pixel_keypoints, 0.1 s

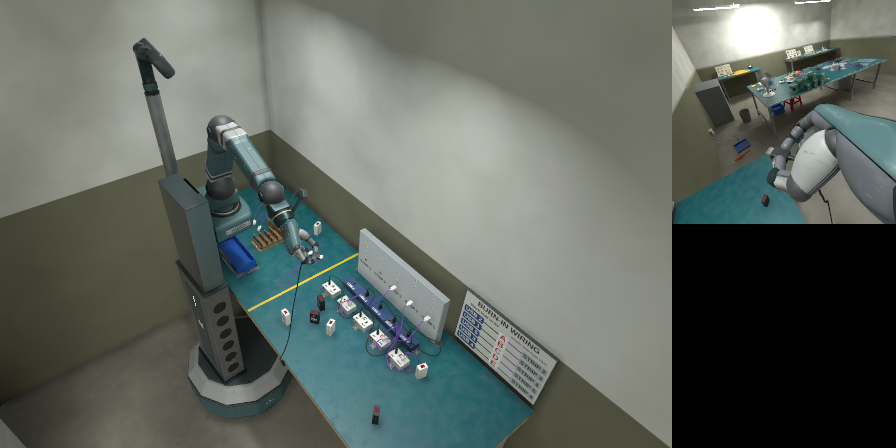R -56 100 1390, 73 60 33, -21 65 -73, 4, tips 19 32 107, 18 59 109, 6 45 63. Base. Camera 1617, 1 -76 -65

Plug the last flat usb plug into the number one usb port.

R449513500481546498480552503t501513493i503485491m500500500 B500500501
